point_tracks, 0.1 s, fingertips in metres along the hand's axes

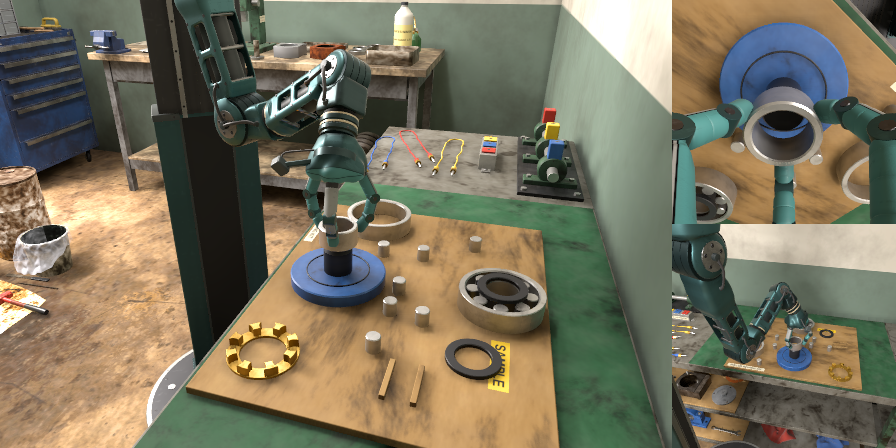R 3 5 839, 1 89 46, 19 -45 87, 58, tips 0 -37 152, 31 18 152, -33 19 152. Base. Camera 502, -1 -89 -46
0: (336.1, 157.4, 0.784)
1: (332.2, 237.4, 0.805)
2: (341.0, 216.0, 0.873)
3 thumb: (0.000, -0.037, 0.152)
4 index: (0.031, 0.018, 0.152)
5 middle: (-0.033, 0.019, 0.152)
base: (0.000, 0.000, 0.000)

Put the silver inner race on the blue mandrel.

0: (336.2, 157.8, 0.786)
1: (333.2, 235.5, 0.813)
2: (340.3, 218.2, 0.868)
3 thumb: (0.000, -0.011, 0.142)
4 index: (0.001, 0.001, 0.138)
5 middle: (-0.003, -0.001, 0.138)
